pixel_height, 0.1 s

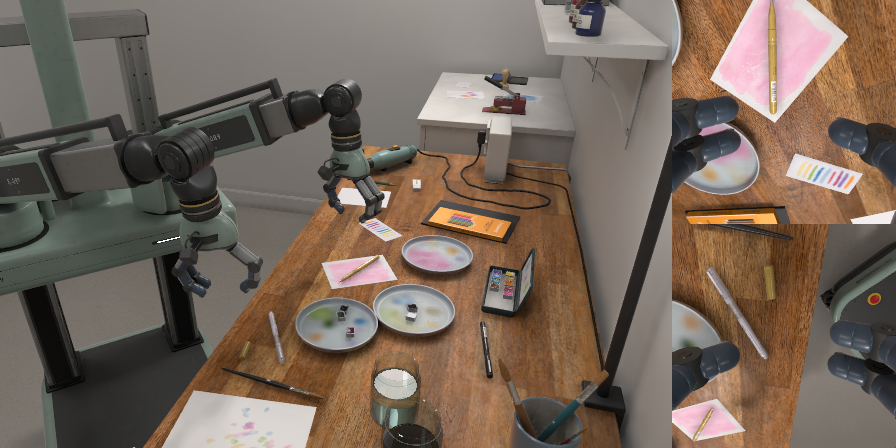R -188 515 742, 11 99 6, -98 10 15, 55, tips 0 -36 134, 12 35 135, -12 35 135. L 32 516 1010, 9 99 -5, -72 10 69, 55, tips 0 36 134, 12 -35 136, -12 -35 135. Camera 639, 0 47 88, 100 1 0

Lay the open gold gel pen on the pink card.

done
